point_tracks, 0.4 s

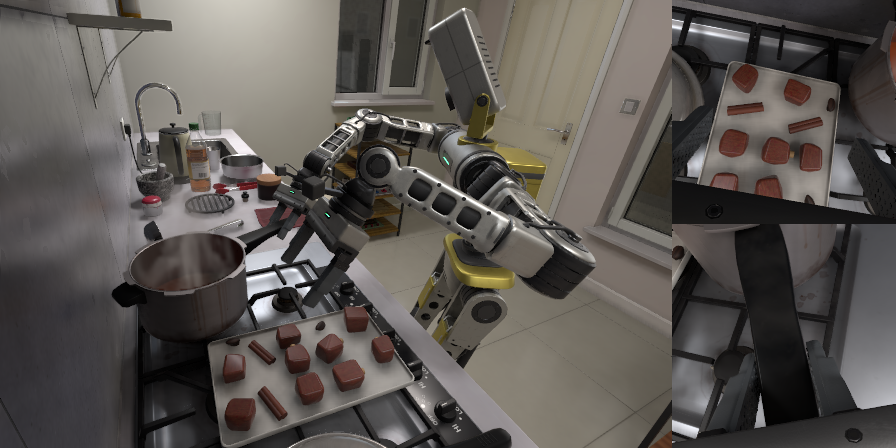R -155 19 919, -50 85 -15, -76 -34 55, 36. L -57 82 564, -59 80 15, -38 -43 82, 110. Base. Camera 582, 6 -89 -45
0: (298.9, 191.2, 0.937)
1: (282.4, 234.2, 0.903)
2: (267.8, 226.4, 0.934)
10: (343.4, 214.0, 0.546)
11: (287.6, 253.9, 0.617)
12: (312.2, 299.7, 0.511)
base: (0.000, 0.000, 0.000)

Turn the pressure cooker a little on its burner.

0: (313.8, 198.2, 0.902)
1: (287.8, 238.4, 0.885)
2: (283.5, 235.1, 0.898)
10: (343.5, 214.0, 0.546)
11: (287.7, 253.9, 0.617)
12: (312.3, 299.6, 0.511)
